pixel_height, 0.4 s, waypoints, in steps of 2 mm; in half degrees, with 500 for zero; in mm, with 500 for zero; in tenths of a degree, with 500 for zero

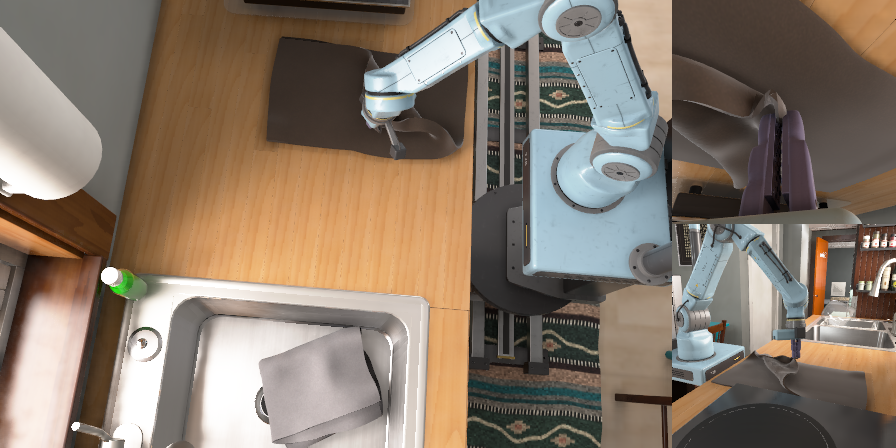R 74 1088 529, -9 98 16, -81 2 -59, 3. Base. Camera 2057, 0 96 27, 100 0 0

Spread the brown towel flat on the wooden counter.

R396115514496478505497 B500500500
